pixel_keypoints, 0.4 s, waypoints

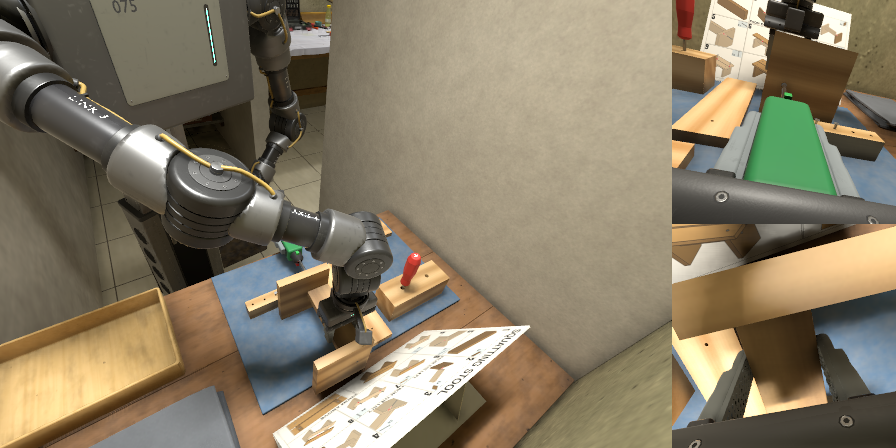R 13 235 686, -10 72 68, -87 27 -41, 55. L -125 61 863, 48 62 -62, -87 27 -41, 42. Base. Camera 723, 9 -73 -68

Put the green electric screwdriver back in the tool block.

R513613497518648495492666502 L434480525441521530457514524 B500500500
